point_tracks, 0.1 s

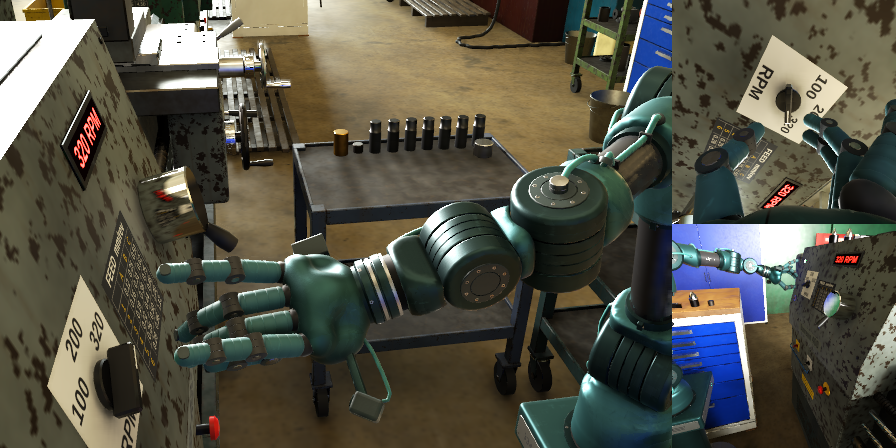R -113 114 591, -94 35 0, -16 -42 -89, 44, tips 0 -32 144, 35 102 129, 12 30 147, -12 30 147, -35 102 129. Camera 1685, 1 -87 -49
0: (334.3, 303.6, 0.591)
1: (219.9, 358.4, 0.620)
2: (196.3, 340.5, 0.563)
3: (0.000, -0.032, 0.144)
4: (0.035, 0.102, 0.129)
5: (0.012, 0.030, 0.147)
6: (-0.012, 0.030, 0.147)
7: (-0.035, 0.102, 0.129)

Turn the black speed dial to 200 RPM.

0: (322.0, 317.4, 0.587)
1: (203.4, 367.0, 0.613)
2: (180.5, 346.0, 0.557)
